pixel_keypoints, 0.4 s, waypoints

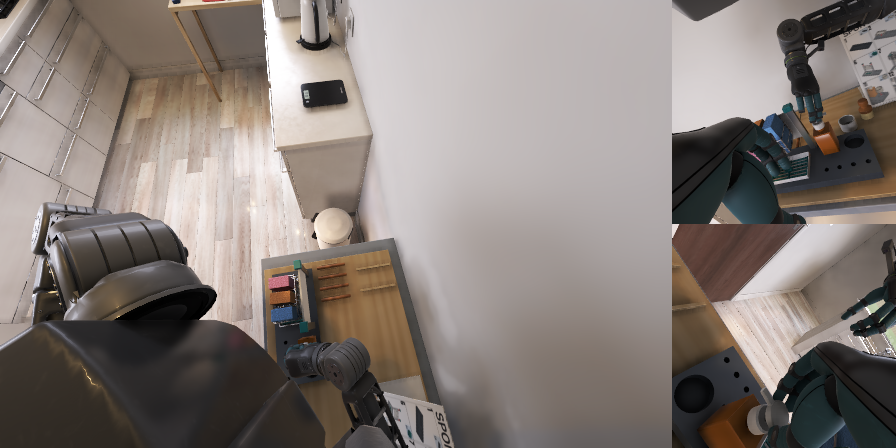R -91 357 633, -12 12 99, -92 36 -15, 23, tips 14 27 124, 24 65 126, 6 64 125, -10 40 63. L -343 370 543, 20 33 92, -82 57 -3, 52, tips 15 -13 125, 23 -81 126, 7 -80 125, -10 -40 66. Base. Camera 888, 0 -39 -92

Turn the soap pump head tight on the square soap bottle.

R471715505471681501464691499t503518495i498490498m500493498r500501495 L311753500346741500372712500m500501500r500500500 B500500500
